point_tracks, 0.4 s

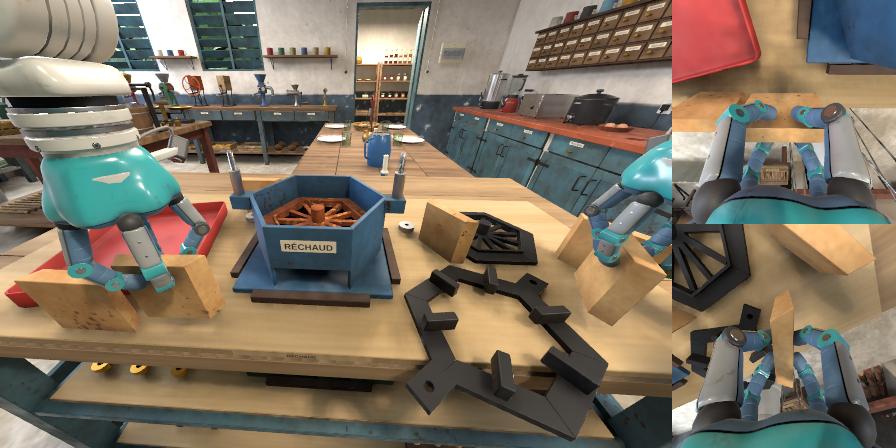R 336 38 260, 0 85 52, 19 51 -84, 26, tips 0 -20 121, 18 0 121, 0 19 121, -19 0 121. L -185 50 237, 0 86 52, 74 -35 57, 25, tips 0 20 121, 20 0 121, 0 -19 120, -18 0 121. Base. Head 6 32. Camera 268, 0 -85 -52
0: (716.2, 149.3, 0.197)
1: (601.4, 243.8, 0.279)
2: (651.6, 268.8, 0.241)
3: (0.000, -0.020, 0.121)
4: (0.018, 0.000, 0.121)
5: (0.000, 0.019, 0.121)
6: (-0.019, 0.000, 0.121)
10: (98.1, 155.3, 0.175)
11: (184.2, 260.7, 0.250)
12: (133.6, 280.6, 0.224)
13: (0.000, 0.020, 0.121)
14: (0.020, 0.000, 0.121)
15: (0.000, -0.019, 0.120)
16: (-0.018, 0.000, 0.121)
base: (0.000, 0.000, 0.000)
head: (0.100, 0.552)

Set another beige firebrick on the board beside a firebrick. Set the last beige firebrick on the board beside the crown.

0: (701.3, 170.5, 0.206)
1: (601.4, 259.7, 0.282)
2: (633.3, 277.0, 0.256)
3: (0.000, -0.004, 0.113)
4: (-0.008, 0.001, 0.104)
5: (-0.001, -0.007, 0.105)
6: (0.009, 0.001, 0.103)
10: (110.5, 178.1, 0.184)
11: (182.6, 276.0, 0.255)
12: (150.7, 289.6, 0.238)
13: (0.000, 0.003, 0.112)
14: (-0.007, 0.000, 0.104)
15: (0.000, 0.006, 0.105)
16: (0.007, 0.000, 0.105)
